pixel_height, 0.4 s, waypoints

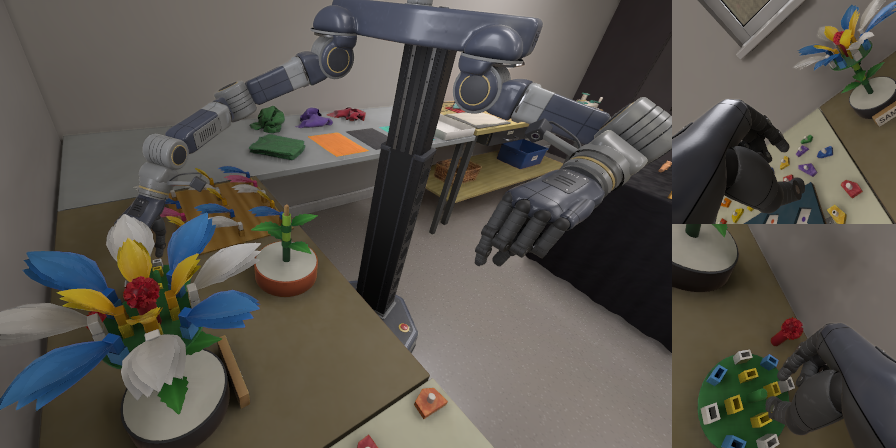R -368 509 554, 0 100 0, -35 0 -93, 10, tips 15 29 124, 15 64 125, 6 44 74, -10 40 66, -22 39 60. L 232 260 329, -30 94 -17, 82 35 46, 19, tips 15 -23 125, 15 -71 126, 7 -44 74, -10 -40 66, -21 -39 59. Base. Camera 625, 5 57 82, 100 -9 0

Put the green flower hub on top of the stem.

R153264094500500500497t500504500i500498500m500500500r500500500l500500500 L492255366500500500499t500500500i500500500m500500500r500500500l500500500
